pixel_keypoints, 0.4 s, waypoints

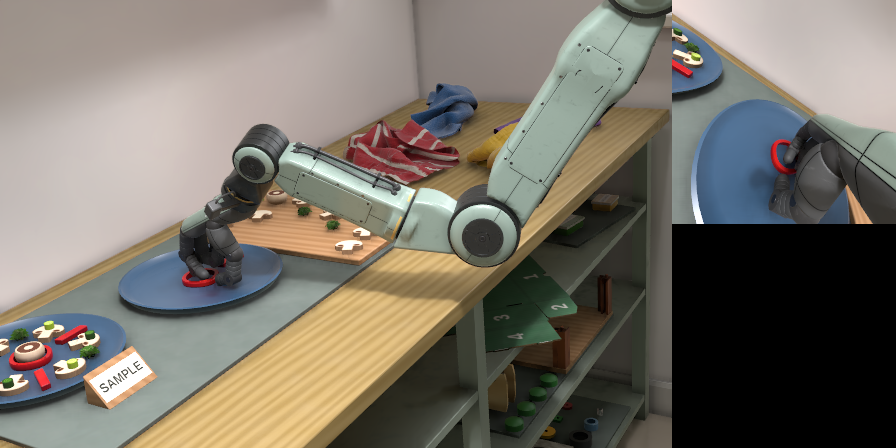R -196 95 1593, 8 93 36, -75 -18 63, 9, tips 22 36 129, 24 76 131, 8 52 89, -13 49 79. Base. Camera 627, -10 -93 -34

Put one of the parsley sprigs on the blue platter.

R368477499387585497370577501t500494500i499507500m499500501r500500501 B500500500
